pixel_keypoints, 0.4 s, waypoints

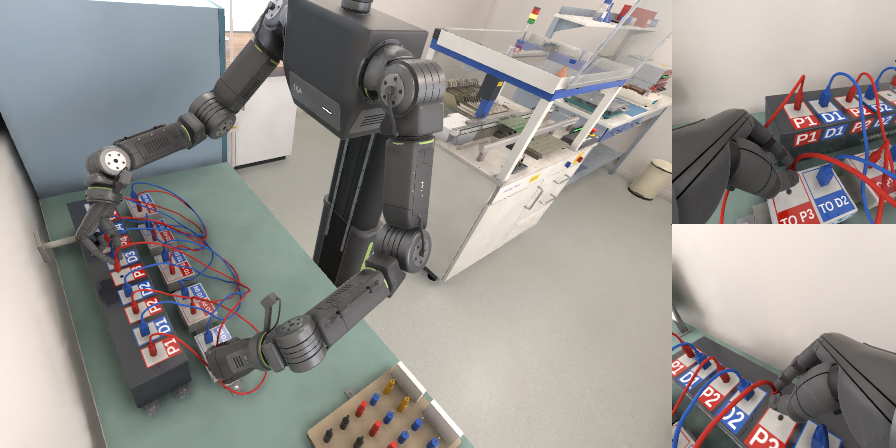R -459 70 725, 43 86 26, -61 49 -62, 0, tips 11 31 104, 15 46 105, 6 38 53, -8 36 47, -18 35 43. L -226 237 672, -50 12 86, 79 -35 50, 0, tips 11 -31 104, 14 -47 105, 6 -38 53, -8 -36 47, -18 -35 43. Base. Camera 743, 18 -75 -64

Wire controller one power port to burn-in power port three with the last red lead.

R243477506284549505275557506t504505499i500495498m500499501r500500500l500500500 L397705507387680505377689505t502495499i500505498m500501501r500500501l501500501 B500500500
